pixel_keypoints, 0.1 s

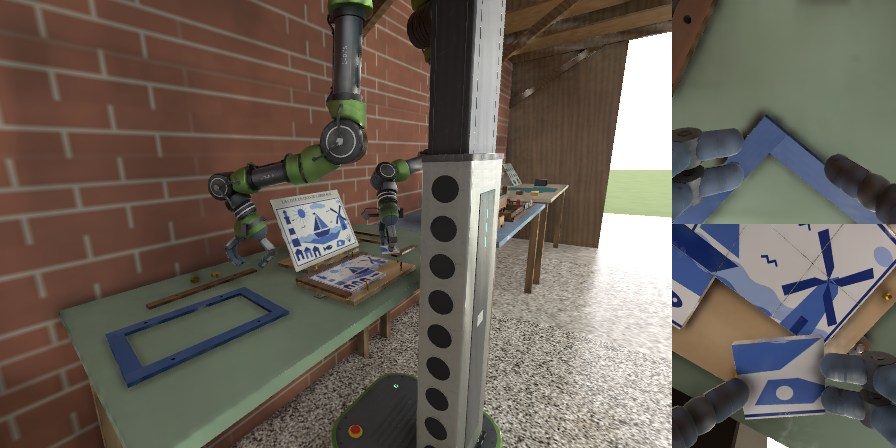R 172 79 975, 6 96 26, -4 -26 96, 42, tips 0 -29 129, 12 30 131, -12 30 131. L -243 121 858, -7 97 23, 98 11 -16, 48, tips 0 33 129, 12 -32 131, -12 -32 130. Base. Camera 358, -3 -98 -21

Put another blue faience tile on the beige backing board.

R549484479549543486552535470t500520490i500484494m500484494 L415501500424564501404559499t500499500i500499500m500500500 B500500500
